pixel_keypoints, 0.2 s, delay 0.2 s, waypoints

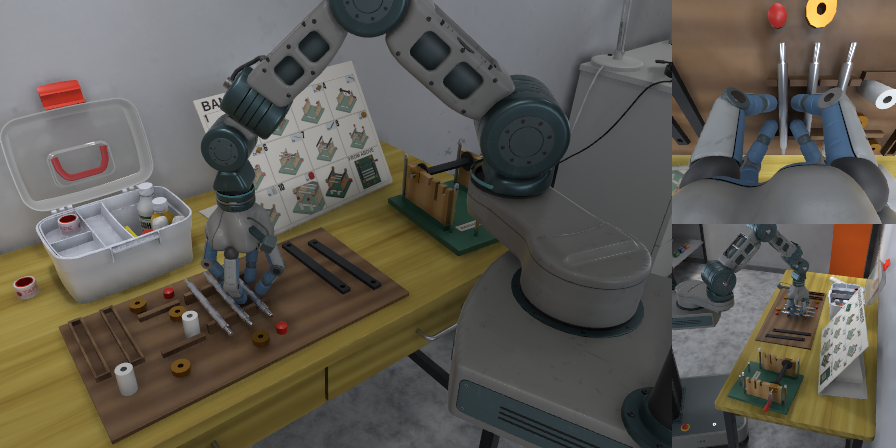R -155 103 956, 0 85 52, -99 -8 13, 33, tips 0 -26 157, 26 0 158, 0 26 158, -26 0 158. Base. Camera 624, 0 -85 -52

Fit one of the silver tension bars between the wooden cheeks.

R404503505426595504394590504t500500500i500500500m500500500r500500500 B500500500
